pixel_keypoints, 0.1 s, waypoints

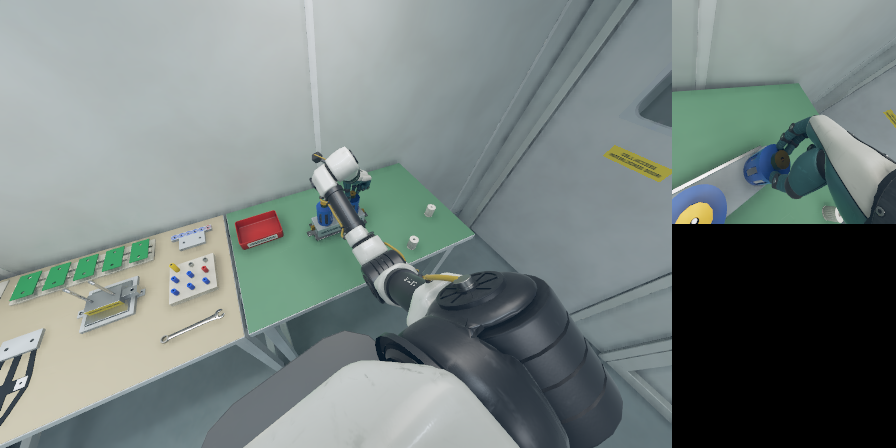R 59 -110 813, -1 64 77, 53 -65 55, 32, tips 15 23 124, 24 71 125, 6 70 125, -10 40 66, -22 39 59. Base. Head -34 50. Camera 701, 0 -64 -77

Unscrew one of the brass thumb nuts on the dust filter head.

R517412501510456514520452488t500505500i500495500m500495500r500500499l500500500 B500500500 E501500
